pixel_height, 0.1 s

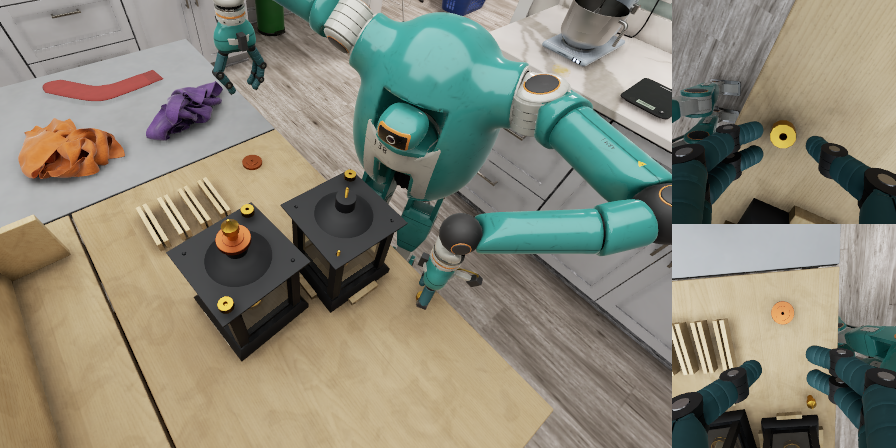R -190 502 775, 0 100 0, 81 0 59, 37, tips 0 -28 146, 12 26 147, -12 27 147. L 251 732 360, 0 100 0, -44 0 -90, 36, tips 0 28 146, 12 -26 147, -12 -25 147. Base. Camera 770, 5 80 59, 100 -7 0

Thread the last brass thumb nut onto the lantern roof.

R241083269500500500499t500500500i500500500m500500500 L422294023500499499490t500494500i500506500m500506500 B500500500
